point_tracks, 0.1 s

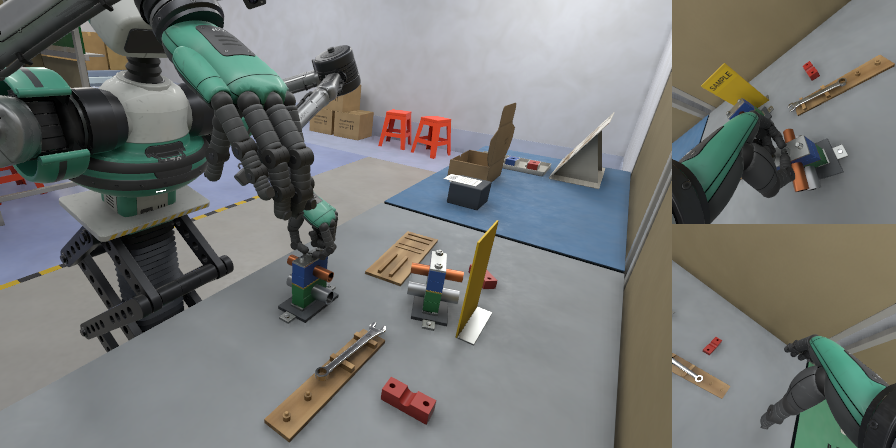R -76 -38 367, -6 91 41, 82 28 -51, 96, tips 15 -12 123, 21 106 124, 4 106 125, -13 107 122, -28 104 102. L -47 65 758, -6 91 41, -89 -23 40, 2, tips 18 -33 106, 18 -58 108, 6 -43 73, -10 -40 65, -21 -39 59. Base. Camera 483, 6 -91 -42
0: (249.5, 40.9, 0.317)
1: (213.0, 169.1, 0.396)
2: (301.7, 197.6, 0.337)
3: (0.015, -0.012, 0.123)
4: (0.021, 0.106, 0.124)
5: (0.004, 0.106, 0.125)
6: (-0.013, 0.107, 0.122)
7: (-0.028, 0.104, 0.102)
10: (312.7, 198.5, 0.709)
11: (305.8, 255.1, 0.763)
12: (315.7, 258.1, 0.754)
13: (0.018, -0.033, 0.106)
14: (0.018, -0.058, 0.108)
15: (0.006, -0.043, 0.073)
16: (-0.010, -0.040, 0.065)
17: (-0.021, -0.039, 0.059)
base: (0.000, 0.000, 0.000)

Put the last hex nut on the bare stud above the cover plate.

0: (249.4, 40.7, 0.317)
1: (212.9, 169.0, 0.396)
2: (301.7, 197.4, 0.337)
10: (312.8, 197.9, 0.709)
11: (306.3, 254.7, 0.762)
12: (315.3, 257.5, 0.754)
13: (0.018, -0.037, 0.105)
14: (0.019, -0.054, 0.106)
15: (0.006, -0.043, 0.070)
16: (-0.010, -0.040, 0.063)
17: (-0.020, -0.039, 0.056)
